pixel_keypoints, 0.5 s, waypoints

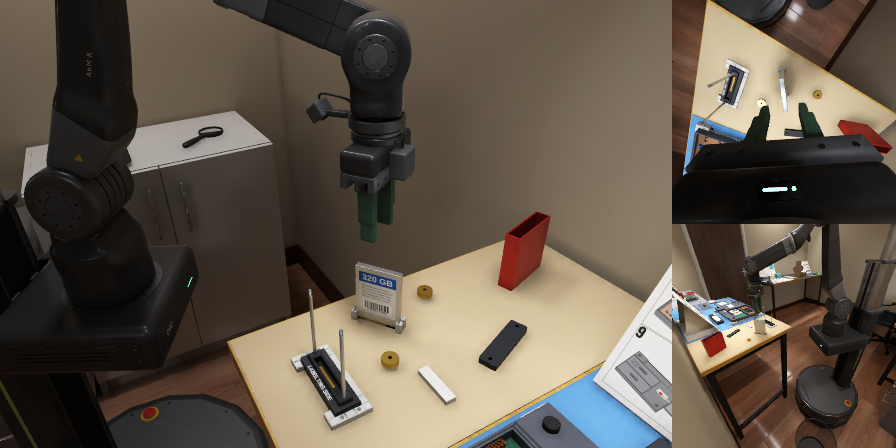R 55 -1 650, 4 86 50, 50 -46 74, 41. Base. Camera 504, -4 -86 -51

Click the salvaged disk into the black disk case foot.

R542458562533587559550553555 B500500500
